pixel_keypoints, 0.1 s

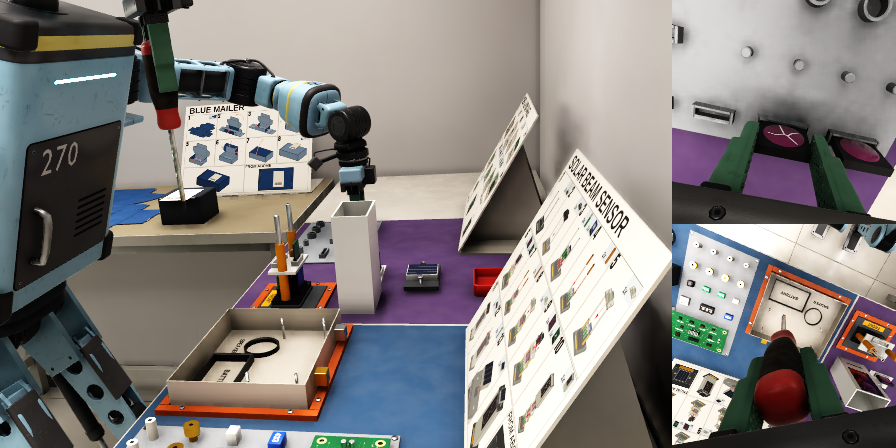R -197 -165 734, 11 95 28, -40 -22 89, 29. L 52 -14 1413, 11 95 28, 19 -30 94, 43. Base. Camera 428, -9 -96 -28

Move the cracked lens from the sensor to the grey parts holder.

R309130500330285518327285483 L517408499524481497520492501
